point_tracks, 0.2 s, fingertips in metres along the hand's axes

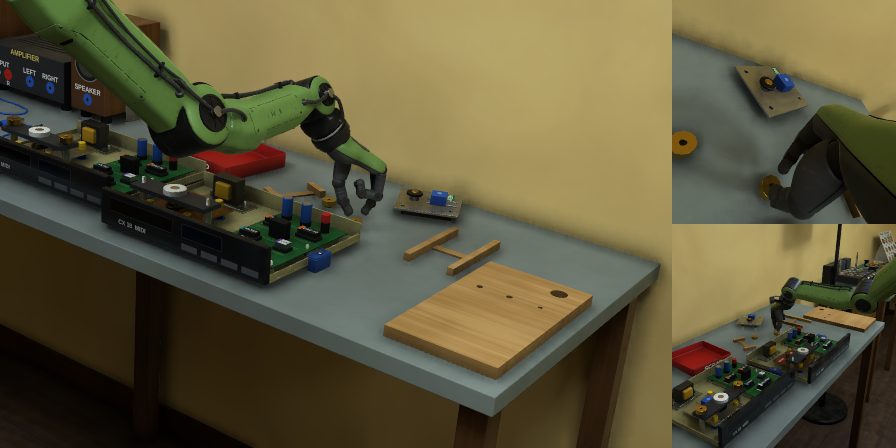R 35 -26 1877, -7 93 35, 94 -5 33, 5, tips 16 33 123, 16 63 124, 7 44 72, -10 40 64. Base. Camera 682, 8 -93 -37
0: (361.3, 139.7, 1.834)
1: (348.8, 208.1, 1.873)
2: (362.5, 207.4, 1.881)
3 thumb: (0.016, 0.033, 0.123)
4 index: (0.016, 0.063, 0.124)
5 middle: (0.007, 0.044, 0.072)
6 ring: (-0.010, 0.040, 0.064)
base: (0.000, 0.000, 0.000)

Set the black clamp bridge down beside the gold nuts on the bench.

0: (361.3, 127.5, 1.828)
1: (346.1, 196.9, 1.863)
2: (366.9, 195.7, 1.876)
3 thumb: (0.015, 0.023, 0.124)
4 index: (0.015, 0.071, 0.125)
5 middle: (0.006, 0.044, 0.074)
6 ring: (-0.010, 0.040, 0.066)
